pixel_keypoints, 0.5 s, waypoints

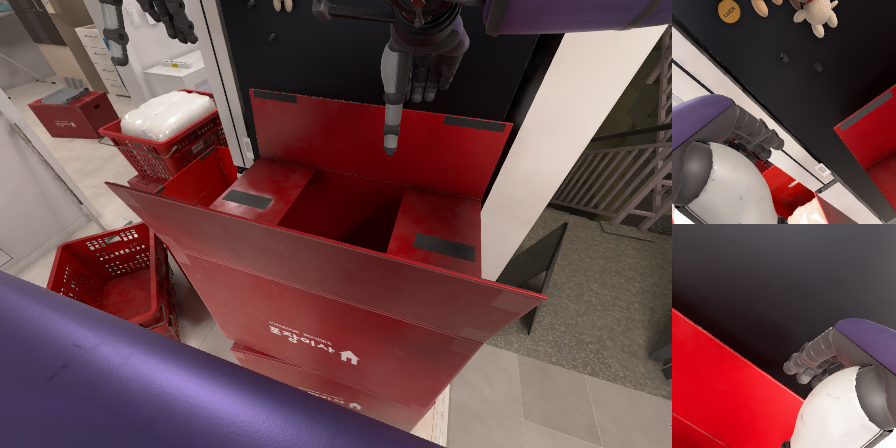R 147 -244 642, 6 59 81, 33 -77 54, 168, tips 26 -19 216, 37 182 218, 7 183 219, -22 184 213, -49 181 180. L -398 -403 631, 0 72 70, -33 66 -68, 168, tips 26 19 216, 37 -183 218, 7 -183 219, -22 -184 213, -49 -181 180. Camera 1493, 0 -71 -70

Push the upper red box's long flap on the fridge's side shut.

R565297534549413510566346528t500500500i500500500m500500500r500500500l500500500 L294130500286244500350215500
